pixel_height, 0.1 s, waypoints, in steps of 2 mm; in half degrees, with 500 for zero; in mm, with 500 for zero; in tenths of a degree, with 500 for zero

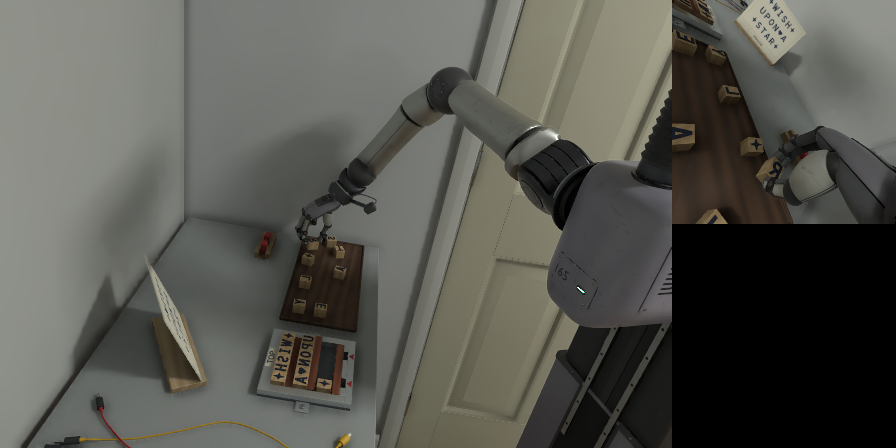R 34 648 1094, -5 100 -2, -94 -6 -34, 21, tips 13 22 104, 20 55 106, 6 55 105, -8 34 51. Base. Camera 1495, 7 48 88, 99 -14 0

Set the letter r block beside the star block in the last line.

R313237433500500500485t501508498i500497500m500497499r500500498 B500500500
